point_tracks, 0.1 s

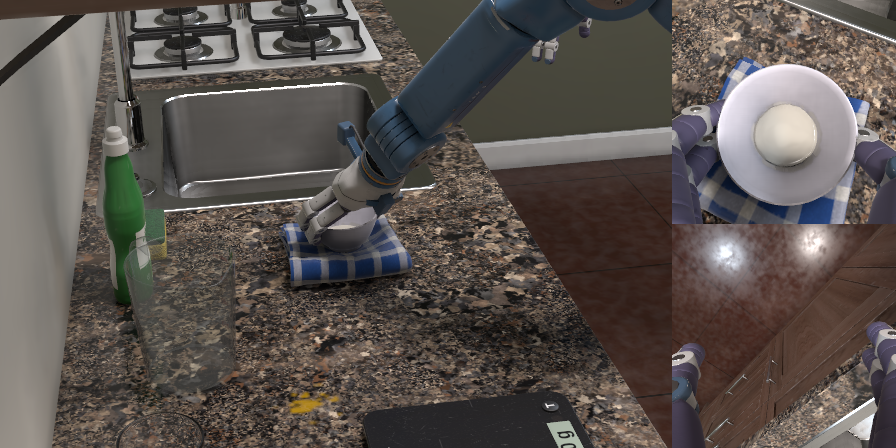R 377 -302 1846, 3 89 46, -60 39 -70, 126, tips 0 -75 146, 12 74 147, -12 74 147. L 8 -4 1481, -31 43 85, 86 -25 44, 78, tips 0 50 145, 12 -47 147, -12 -42 147. Camera 733, -3 -89 -46
0: (568.4, -32.1, 1.791)
1: (583.2, 28.3, 1.897)
2: (542.8, 52.5, 1.795)
3: (0.000, -0.075, 0.146)
4: (0.012, 0.074, 0.147)
5: (-0.012, 0.074, 0.147)
10: (371.9, 178.0, 1.380)
11: (372.6, 211.1, 1.503)
12: (308.9, 229.6, 1.460)
13: (0.000, 0.050, 0.145)
14: (0.012, -0.047, 0.147)
15: (-0.012, -0.042, 0.147)

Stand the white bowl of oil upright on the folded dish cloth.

0: (568.2, -32.0, 1.791)
1: (583.0, 28.3, 1.898)
2: (542.5, 52.5, 1.795)
10: (372.5, 176.1, 1.380)
11: (368.5, 210.7, 1.500)
12: (314.5, 226.4, 1.464)
13: (0.000, 0.043, 0.145)
14: (0.012, -0.038, 0.146)
15: (-0.012, -0.035, 0.146)
